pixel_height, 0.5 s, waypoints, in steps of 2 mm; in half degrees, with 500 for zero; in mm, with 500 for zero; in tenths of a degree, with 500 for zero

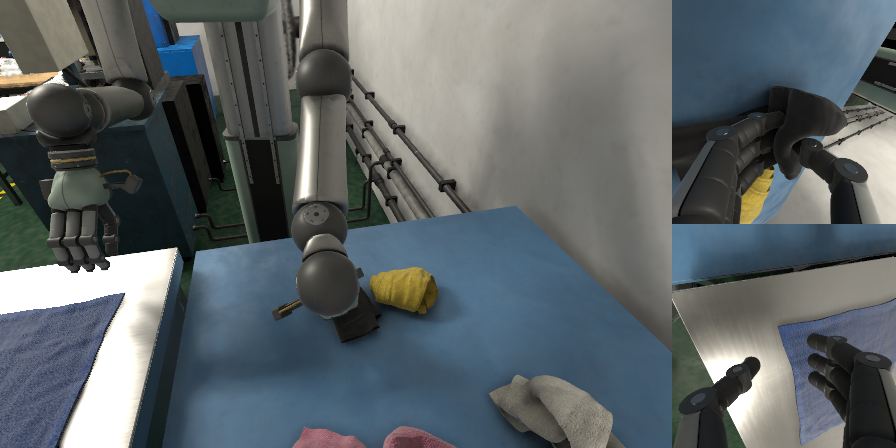R -410 397 429, 4 93 -37, 9 -37 -92, 50, tips 0 -35 145, 23 32 146, 0 33 147, -23 33 146. L -18 492 430, -1 77 64, -39 -59 71, 10, tips 0 14 145, 23 -8 145, 0 -13 146, -23 -9 146. Base. Camera 1378, -1 62 78, 100 2 0

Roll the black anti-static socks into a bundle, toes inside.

R099253491500500500501t500499500i500501500m500500500r500500500 L336287443499496499490t500486493i500505498m500509497r500505498 B500500500
